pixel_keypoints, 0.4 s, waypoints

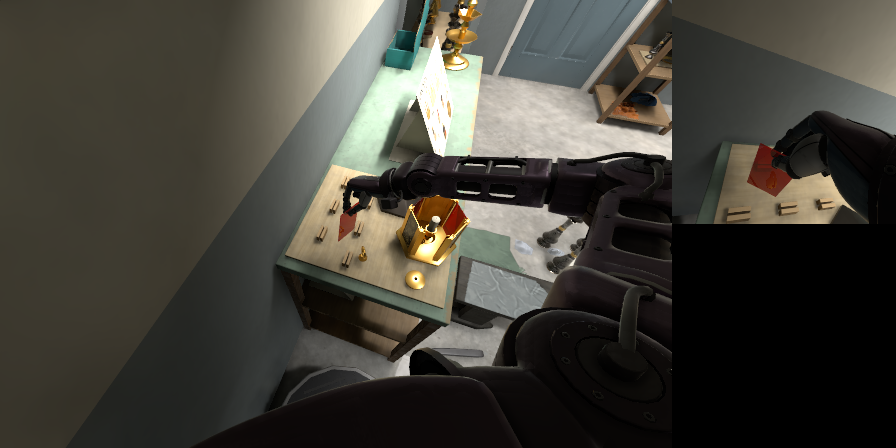R 32 -32 628, -33 66 67, -67 -67 32, 0, tips 13 34 104, 20 42 105, 5 42 105, -8 33 49, -18 33 44. Base. Head -18 56. Camera 718, 0 -56 -83

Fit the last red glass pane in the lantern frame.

R561425437533486454529476456t506536477i494480489m498483488r500502499l500501499 B500500500 E501500
